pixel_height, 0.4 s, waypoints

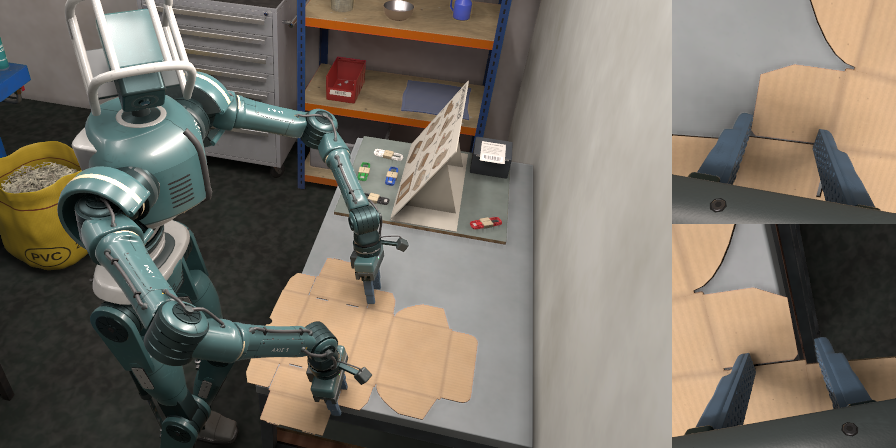R 47 1160 830, 23 97 8, -23 14 -96, 52. L 136 1156 1148, 17 97 -18, -29 -13 -95, 53. Base. Camera 1174, 2 63 77, 100 -3 0

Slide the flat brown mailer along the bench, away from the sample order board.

R332405013499498501500 L365297016499498502499 B500500500
